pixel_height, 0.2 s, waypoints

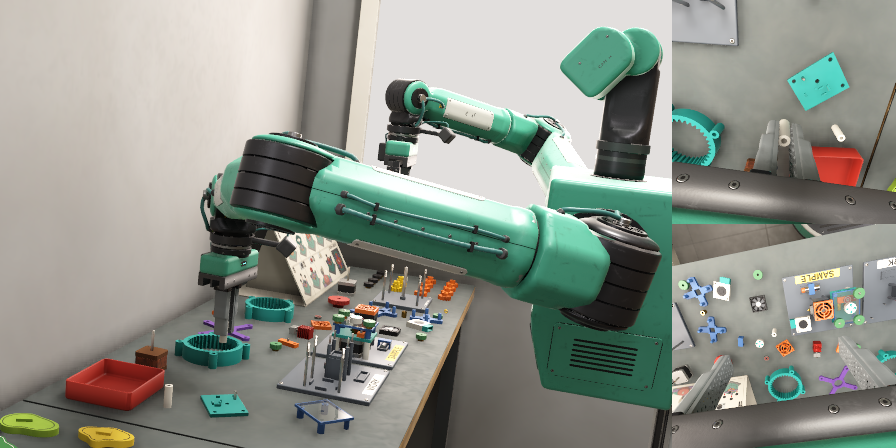R 144 201 1674, 0 100 0, -25 0 -97, 110. L -138 384 1286, 0 100 0, -36 0 -93, 11. Base. Camera 493, 2 15 99, 99 -10 0

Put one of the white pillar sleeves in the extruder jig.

R395200291500500500500 L255311135500499500498 B500500500
